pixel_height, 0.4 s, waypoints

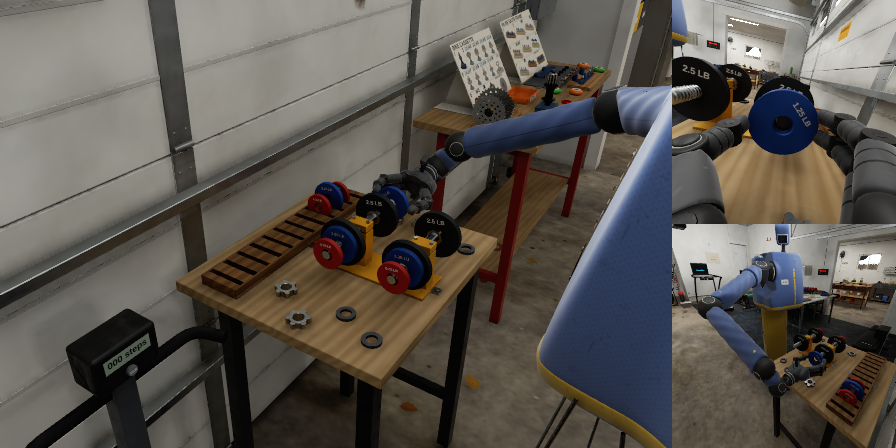R 162 727 1372, -56 0 -83, -82 -14 56, 85, tips 0 -56 177, 15 51 178, -15 51 178. Base. Camera 831, 0 50 86, 100 -1 0

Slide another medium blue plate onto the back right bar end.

R388204106500500500485t500525498i500482498m500481498 B500500500
